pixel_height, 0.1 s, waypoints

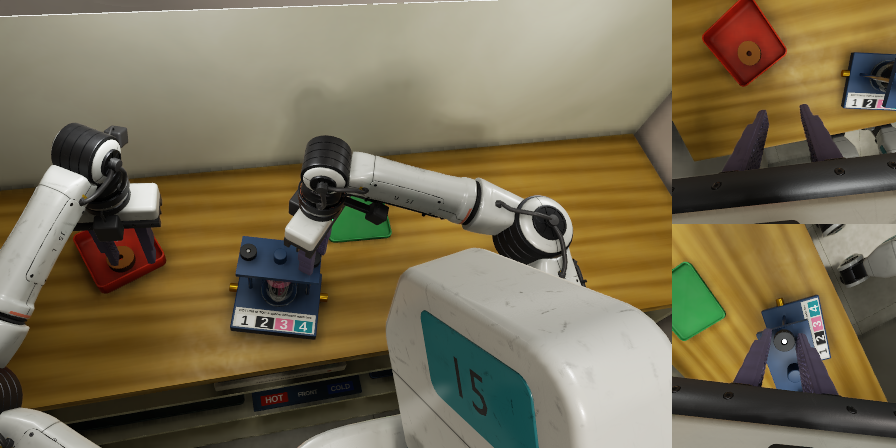R 48 817 438, 0 100 0, -48 0 -88, 35. L -244 793 412, 0 100 0, 99 0 12, 45. Camera 990, 9 85 53, 99 -11 0

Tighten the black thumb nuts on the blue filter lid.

R312256173500477500496 L132254197500502500500
